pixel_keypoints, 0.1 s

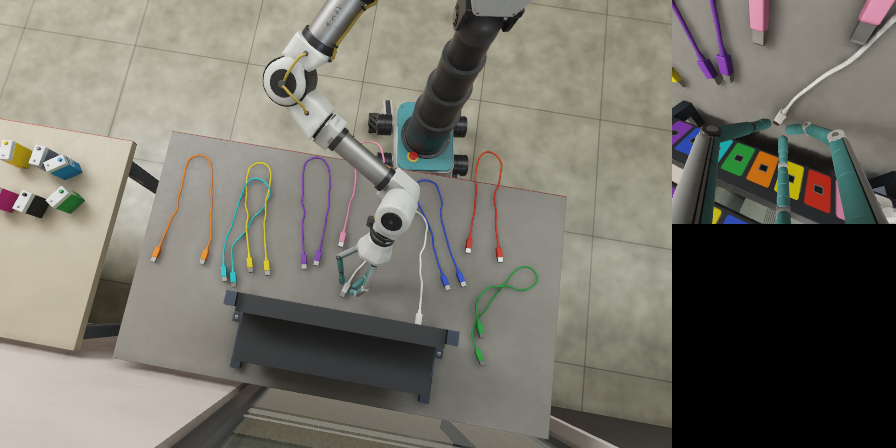R 44 164 1166, -30 65 70, 87 48 -8, 20, tips 0 -29 200, 8 5 200, -11 5 201. Base. Camera 1218, 0 -20 -98

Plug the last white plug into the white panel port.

R530551502510587502520596502t500499500i500500500m500500500 B500500500
